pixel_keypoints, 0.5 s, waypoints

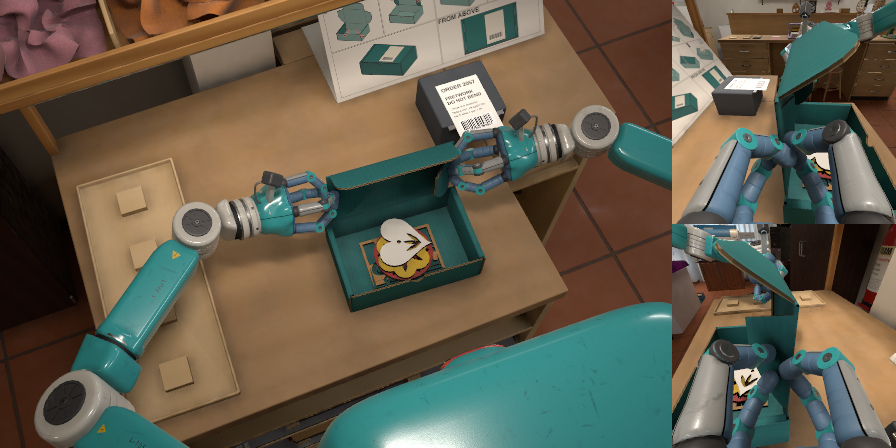R 177 -87 1190, -96 23 13, 5 -32 94, 21, tips 0 -19 120, 4 0 112, 0 16 114, -17 0 120. L -3 -45 1167, 91 -26 32, 38 22 -90, 5, tips 0 8 115, -5 0 105, 0 -10 116, -10 0 115. Base. Camera 1168, -2 -45 -89

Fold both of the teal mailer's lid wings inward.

R682394495609439461601410522t500465503i556500510m500543509r464500504 L436488502526469465497448534t500545509i559500518m500456507r454500508
